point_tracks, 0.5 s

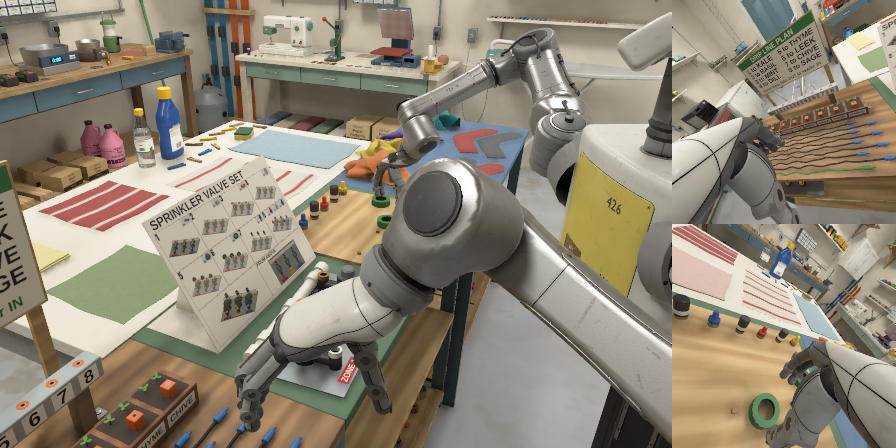R 148 -78 1508, 1 89 45, -51 -39 77, 68, tips 12 9 134, 25 93 135, 7 93 135, -11 44 71. L -16 169 518, 0 89 46, 100 -1 4, 104, tips 9 10 133, 25 -112 135, 7 -113 135, -11 -113 131. Base. Camera 1567, 1 -89 -46
0: (389.0, 155.3, 1.454)
1: (396.5, 201.0, 1.474)
2: (378.5, 190.3, 1.542)
3: (0.012, 0.009, 0.134)
4: (0.025, 0.093, 0.135)
5: (0.007, 0.093, 0.135)
6: (-0.011, 0.044, 0.071)
10: (317.6, 294.7, 0.463)
11: (382.2, 395.4, 0.520)
12: (254.9, 398.5, 0.516)
13: (0.009, 0.010, 0.133)
14: (0.025, -0.112, 0.135)
15: (0.007, -0.113, 0.135)
16: (-0.011, -0.113, 0.131)
base: (0.000, 0.000, 0.000)

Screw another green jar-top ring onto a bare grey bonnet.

0: (389.9, 167.7, 1.484)
1: (397.5, 212.1, 1.506)
2: (378.6, 201.3, 1.571)
10: (316.5, 295.3, 0.463)
11: (381.2, 395.8, 0.520)
12: (254.0, 398.9, 0.516)
